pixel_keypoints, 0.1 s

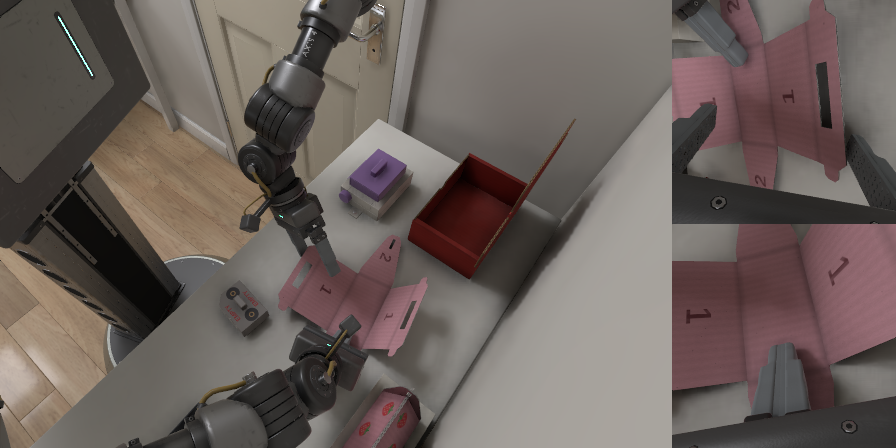R 18 196 760, 31 -13 94, 89 38 -24, 0. L -35 63 779, 37 83 42, -49 -21 84, 110. Base. Camera 763, 0 -54 -84

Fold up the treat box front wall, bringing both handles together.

R486706508502659508515668506 L466459458474533461511562466 B500500500
